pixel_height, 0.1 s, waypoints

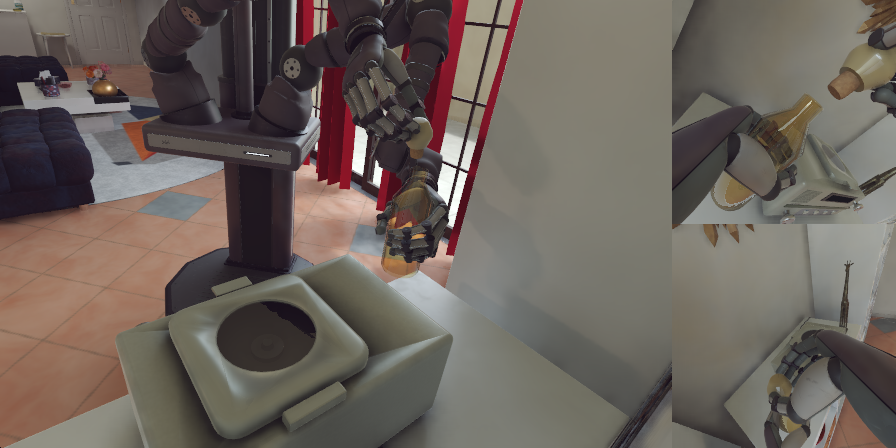R 125 130 549, 65 66 -37, -54 6 -84, 27, tips 15 26 139, 20 67 140, 4 69 141, -12 62 136, -27 65 121. L 101 290 510, -72 20 -66, -67 2 74, 8, tips 15 -31 136, 21 -55 137, 4 -53 137, -12 -57 136, -28 -73 121. Camera 447, 4 48 87, 100 -8 0

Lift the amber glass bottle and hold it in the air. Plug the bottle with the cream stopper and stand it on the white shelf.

R416125312500500500486t503531489i499480493m500487496r500500500l500501500 L380227158499505500493t502479494i499510497r500500500l500504500
